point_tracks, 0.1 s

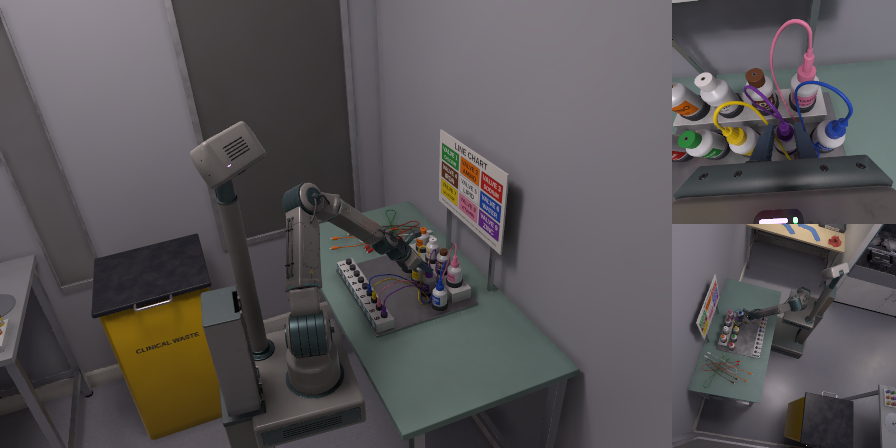R 321 153 1916, 72 42 55, 34 47 -81, 28. Base. Camera 1295, -9 -85 -53
0: (403.8, 252.9, 1.850)
1: (422.7, 262.8, 1.936)
2: (429.2, 270.0, 1.897)
base: (0.000, 0.000, 0.000)

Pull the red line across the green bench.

0: (399.9, 250.7, 1.839)
1: (419.0, 260.6, 1.924)
2: (425.5, 267.8, 1.886)
